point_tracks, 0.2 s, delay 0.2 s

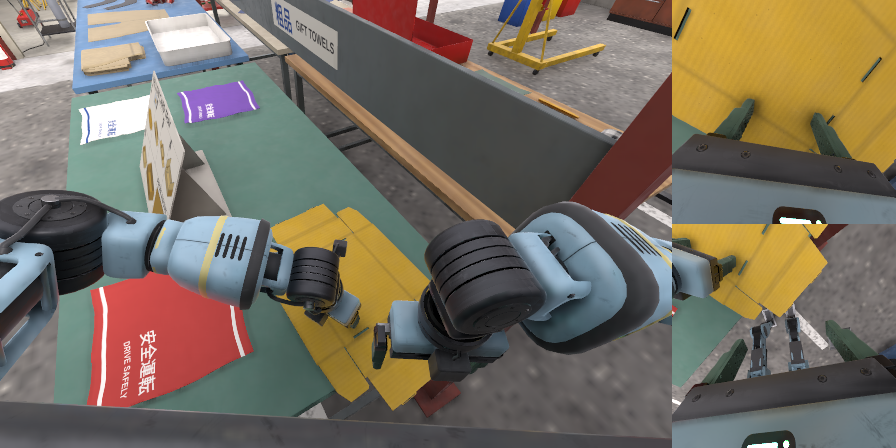R 116 181 400, 0 67 75, 100 4 -3, 110. L -1 176 617, 15 48 87, 83 42 -37, 80. Base. Camera 1395, 0 -67 -75
0: (447.6, 321.6, 0.311)
1: (373.1, 357.5, 0.402)
2: (472.2, 362.5, 0.398)
10: (323.7, 293.2, 0.513)
11: (355.3, 322.7, 0.598)
12: (314.5, 297.1, 0.635)
base: (0.000, 0.000, 0.000)

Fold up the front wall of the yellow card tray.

0: (447.2, 315.3, 0.317)
1: (374.1, 354.2, 0.407)
2: (470.4, 353.0, 0.408)
10: (322.3, 293.9, 0.504)
11: (354.0, 324.1, 0.589)
12: (312.8, 298.0, 0.626)
